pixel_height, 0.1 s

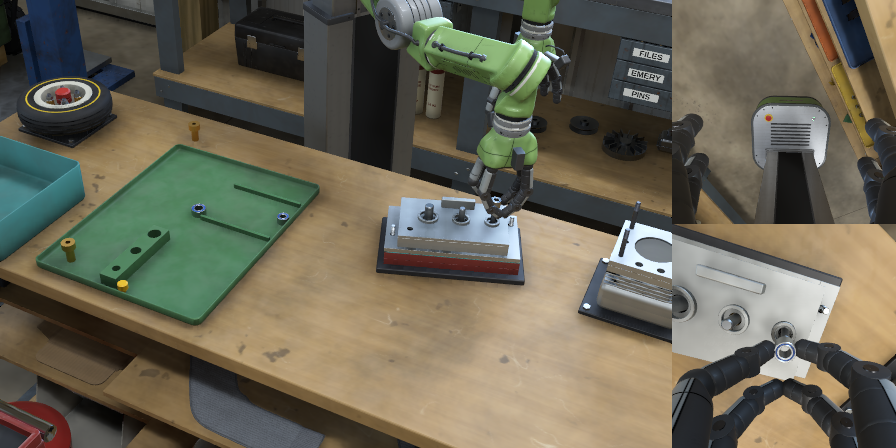R 295 858 1219, 0 100 0, 98 0 19, 13, tips 18 -14 146, 18 16 147, -18 4 146, -18 -7 146. L 396 849 1565, 0 100 0, -84 0 -54, 126, tips 18 74 147, 18 -74 147, -18 -74 147, -18 74 147. Base. Camera 984, 1 60 80, 100 -2 0

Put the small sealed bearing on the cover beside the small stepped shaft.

R497205122501500499487t500506498i500491497m500490495r500509496 L523102134 B500500500
